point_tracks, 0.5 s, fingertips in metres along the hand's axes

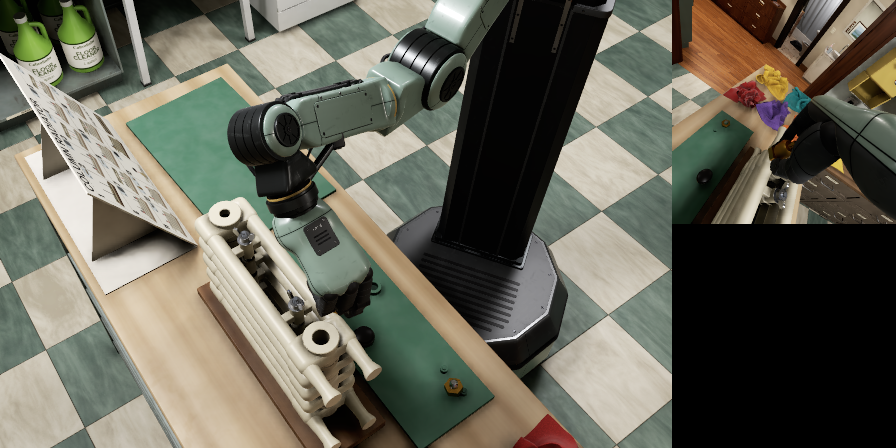R 5 101 982, 0 61 80, 59 64 -49, 15, tips 20 31 149, 20 77 150, 9 54 76, -13 52 67. Base. Camera 1126, 0 -61 -79
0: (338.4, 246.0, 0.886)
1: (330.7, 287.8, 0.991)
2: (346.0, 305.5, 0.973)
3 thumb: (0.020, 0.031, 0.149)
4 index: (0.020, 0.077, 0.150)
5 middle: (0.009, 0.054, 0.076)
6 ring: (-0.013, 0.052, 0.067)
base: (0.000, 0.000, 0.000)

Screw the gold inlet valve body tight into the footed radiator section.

0: (316.5, 271.4, 0.869)
1: (313.6, 316.1, 0.969)
2: (323.0, 326.1, 0.959)
3 thumb: (0.022, 0.051, 0.144)
4 index: (0.024, 0.058, 0.145)
6 ring: (-0.013, 0.052, 0.068)
base: (0.000, 0.000, 0.001)
